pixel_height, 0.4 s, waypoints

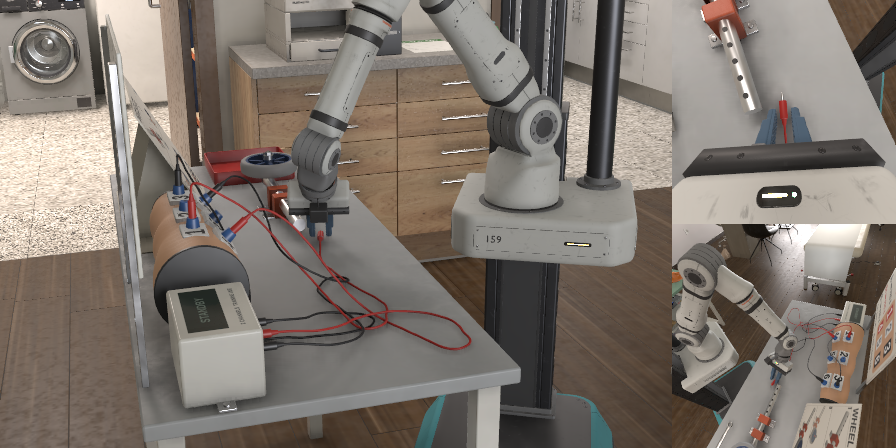R -45 598 1680, 0 83 56, 100 0 -1, 20. Base. Camera 624, -1 33 94, 100 3 0

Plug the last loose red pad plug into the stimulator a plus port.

R319232015500500500500 B500500500
